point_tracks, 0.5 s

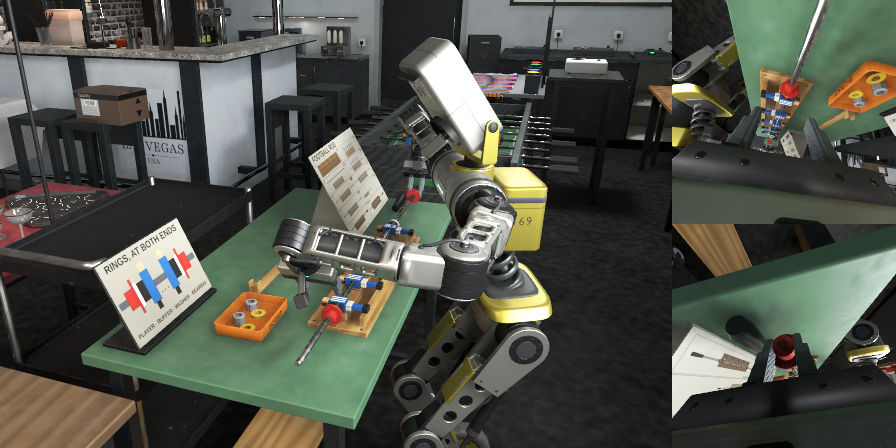R 282 -107 2101, -21 94 -28, 94 11 -31, 26. L -29 127 1199, 22 48 85, -94 -12 31, 60. Base. Camera 740, 0 -93 -38
0: (419.0, 162.9, 2.134)
1: (407.2, 192.7, 2.108)
2: (419.7, 193.9, 2.093)
10: (305.6, 260.1, 1.097)
11: (302.6, 282.1, 1.211)
12: (339.3, 288.1, 1.186)
base: (0.000, 0.000, 0.000)

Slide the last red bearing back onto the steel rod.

0: (418.8, 163.2, 2.131)
1: (410.5, 193.3, 2.101)
2: (416.0, 193.9, 2.094)
10: (305.7, 260.0, 1.097)
11: (302.8, 281.9, 1.211)
12: (339.4, 288.0, 1.186)
